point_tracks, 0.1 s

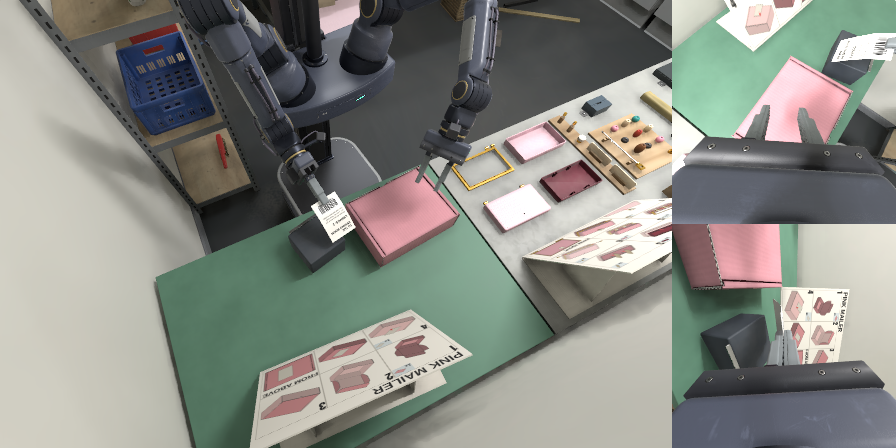R -32 -62 896, 54 84 1, 21 -12 -97, 0. L 237 -107 879, -33 85 42, -85 -46 26, 40. Base. Camera 1754, -3 -45 -89
0: (297.5, 160.7, 0.894)
1: (321.9, 200.0, 0.906)
2: (323.3, 198.6, 0.886)
10: (449.2, 136.9, 0.829)
11: (416.7, 176.5, 0.887)
12: (438.2, 186.4, 0.871)
base: (0.000, 0.000, 0.000)

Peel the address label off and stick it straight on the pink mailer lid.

0: (317.1, 157.1, 0.901)
1: (340.2, 196.7, 0.912)
2: (342.0, 195.1, 0.891)
10: (449.1, 136.7, 0.829)
11: (416.6, 176.4, 0.887)
12: (438.1, 186.3, 0.871)
